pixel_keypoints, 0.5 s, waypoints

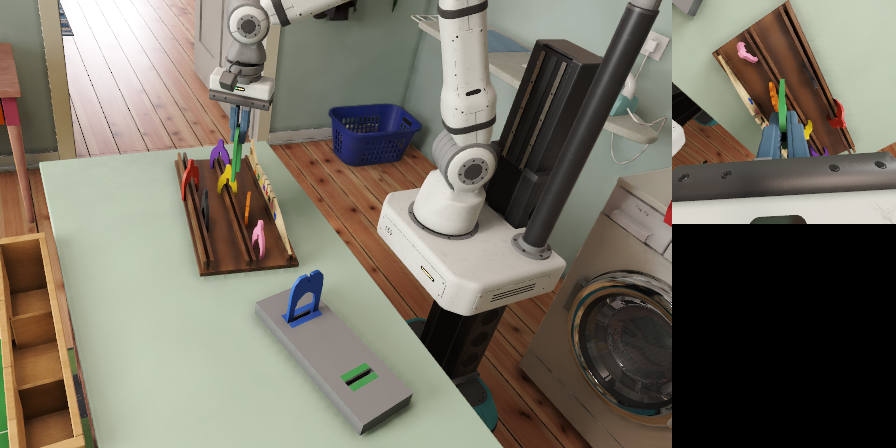R -188 -171 1095, -17 80 58, -98 -19 -2, 6. Camera 770, 16 -80 -58

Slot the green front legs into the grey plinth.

R467349370463446376453440381
